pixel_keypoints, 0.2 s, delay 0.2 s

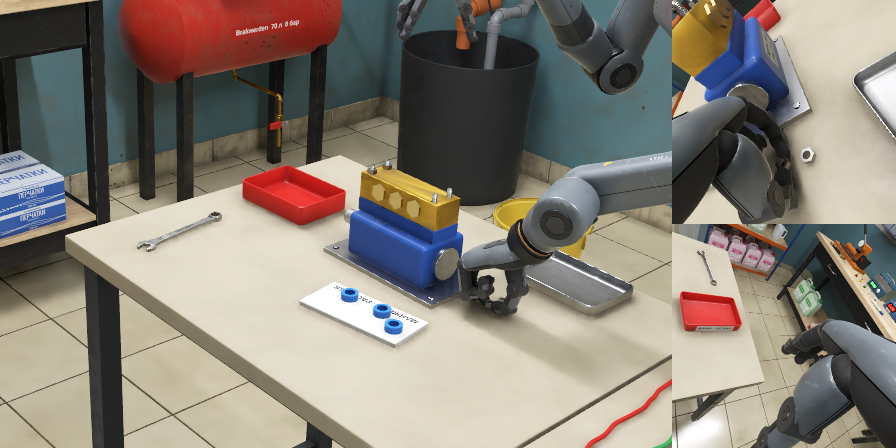R 179 -335 1960, -5 90 43, -100 -6 0, 96, tips 17 -13 122, 29 106 123, 6 107 125, -18 107 121. L 217 123 1616, -5 90 43, 79 30 -54, 2, tips 16 -32 107, 25 -56 109, 6 -45 65, -13 -42 58. Base. Camera 787, 5 -90 -43

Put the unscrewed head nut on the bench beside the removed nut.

L658514500657630499641620501t500505500i500495500m500500500r500500500 B500500500
